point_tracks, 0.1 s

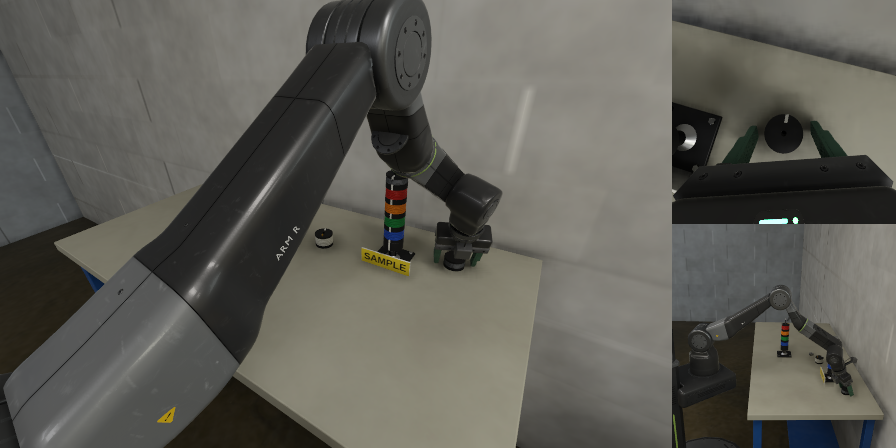R 292 86 764, 14 59 80, 97 7 -22, 75. Camera 481, -4 -87 -49
0: (463.3, 230.4, 0.668)
1: (433.8, 256.3, 0.774)
2: (474.5, 260.0, 0.754)

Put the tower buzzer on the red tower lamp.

0: (463.2, 230.3, 0.668)
1: (433.7, 256.2, 0.774)
2: (474.5, 260.0, 0.753)
